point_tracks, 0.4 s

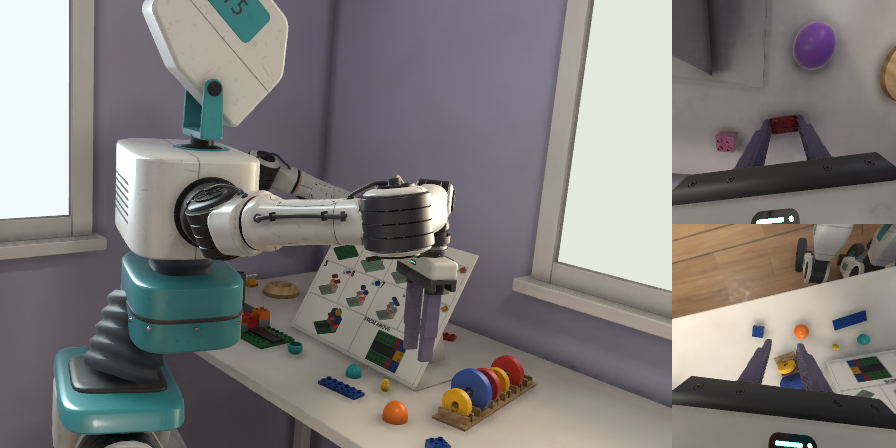R 140 211 1206, -7 98 19, -34 -20 92, 46. L 58 214 1906, -7 98 19, -81 -17 57, 47. Base. Camera 584, 7 -98 -19
0: (423.7, 279.1, 1.183)
1: (425.9, 354.2, 1.176)
2: (408.5, 340.2, 1.236)
10: (359.9, 259.2, 1.883)
11: (346.4, 299.4, 1.925)
12: (366.9, 305.2, 1.887)
base: (0.000, 0.000, 0.000)

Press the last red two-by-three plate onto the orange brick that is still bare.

10: (359.7, 249.5, 1.878)
11: (347.7, 290.5, 1.918)
12: (365.1, 295.3, 1.886)
